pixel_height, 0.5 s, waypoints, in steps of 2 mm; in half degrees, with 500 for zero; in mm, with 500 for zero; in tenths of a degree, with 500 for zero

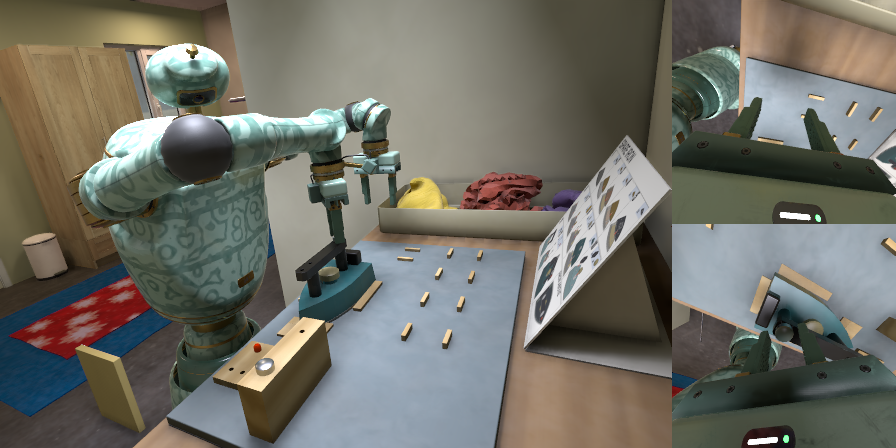R -34 277 771, 0 100 -1, 21 -1 -98, 39. L 81 274 984, -1 100 0, 88 1 -47, 60. Base. Camera 1226, -4 31 95, 99 13 0

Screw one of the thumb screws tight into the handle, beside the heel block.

R336233475500371500500 L379198476 B500500500
